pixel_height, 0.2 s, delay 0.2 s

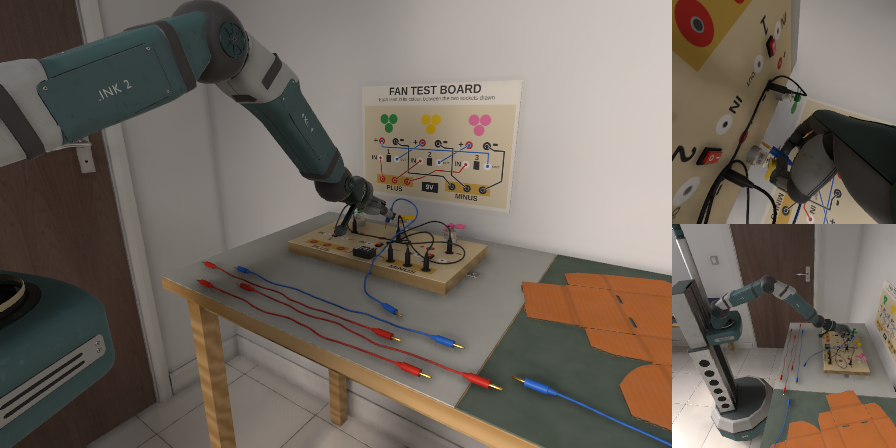R 128 285 941, 84 50 22, -25 0 97, 0, tips 18 36 106, 19 55 108, 7 45 62. Base. Camera 364, -1 31 95, 100 3 0

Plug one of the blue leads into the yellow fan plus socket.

R389220066500500500500t501506498i501494497m500501500 B500500500
